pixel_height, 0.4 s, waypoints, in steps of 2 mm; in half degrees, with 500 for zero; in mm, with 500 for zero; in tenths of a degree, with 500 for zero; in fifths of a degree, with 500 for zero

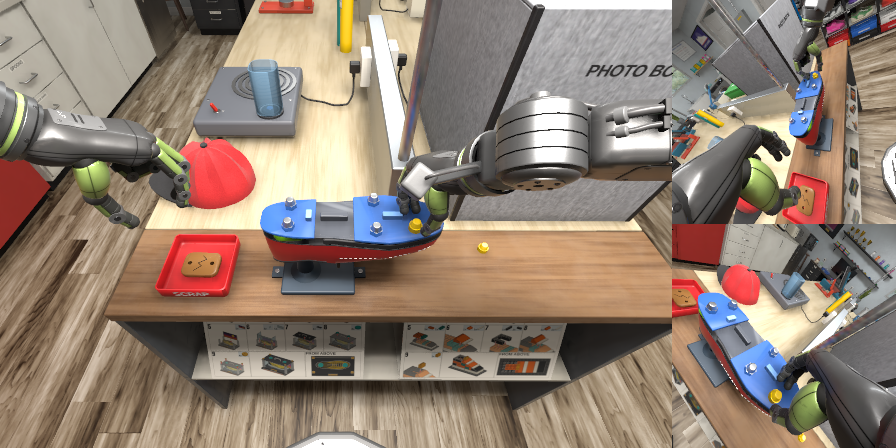R 122 368 321, 0 100 -1, -34 1 94, 30, tips 15 25 124, 24 73 126, 6 68 126, -10 40 66, -21 40 59. L -223 297 277, 3 100 1, -76 3 -64, 44, tips 15 -18 124, 24 -76 126, 6 -77 125, -10 -40 66, -22 -39 59. Base. Head 0 50. Camera 1386, 0 77 64, 100 0 0

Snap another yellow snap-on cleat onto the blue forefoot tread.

R457195516500500500498t500500500i500497500m500500500r500500500l500500500 L153206545500500500501t500500500i500500500m500500500r500500499l500500500 B500500500
